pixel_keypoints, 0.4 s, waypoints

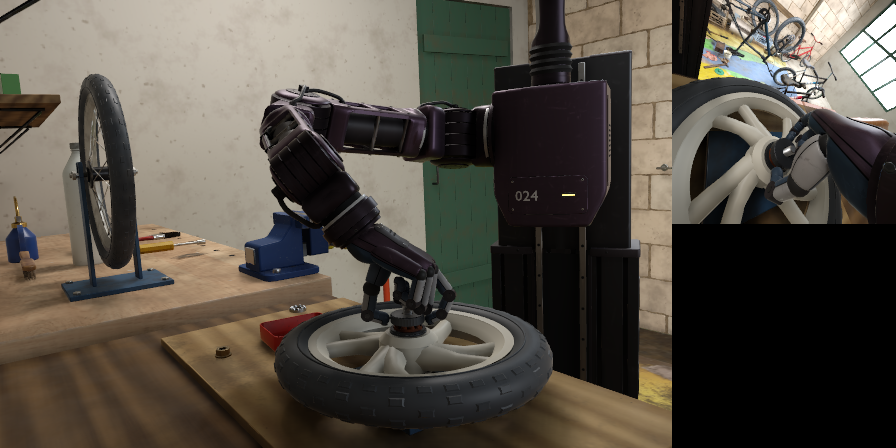R 78 111 588, 6 99 13, 98 -4 -18, 24, tips 13 13 91, 14 63 92, 6 37 53, -8 35 47, -18 35 42. Base. Camera 278, -6 -99 -12

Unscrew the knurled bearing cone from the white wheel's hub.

R565486500555643526585657472t500499500i499502500m500500502r500500501l501499501 B500500500
